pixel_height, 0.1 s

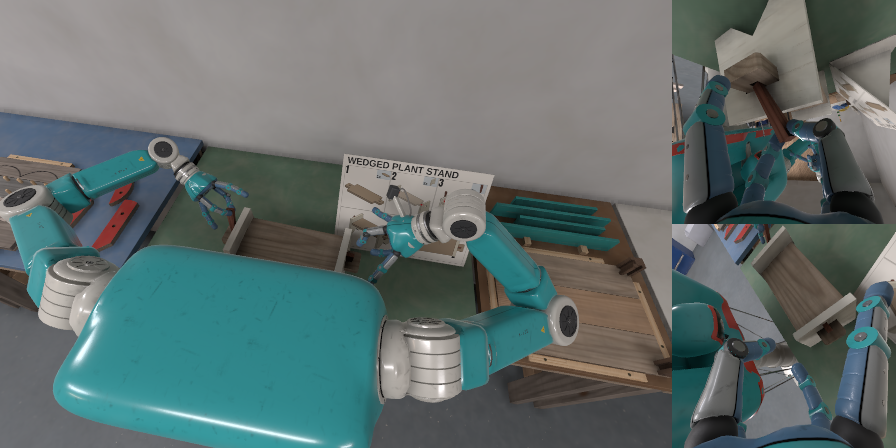R 85 577 344, -68 72 12, 72 69 -9, 30, tips 0 -22 123, 95 0 110, 0 21 123, -93 0 111. L -275 682 515, 71 57 -42, 18 43 88, 5, tips 0 13 122, 76 0 121, 0 -5 123, -76 0 121. Base. Camera 878, 2 82 57, 100 -2 0

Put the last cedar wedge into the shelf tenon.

R368246301500500500501t500499500i502500498m500501500r497500497 L228210196507500498495t500476484i500500500m500531472r500500500 B500500500
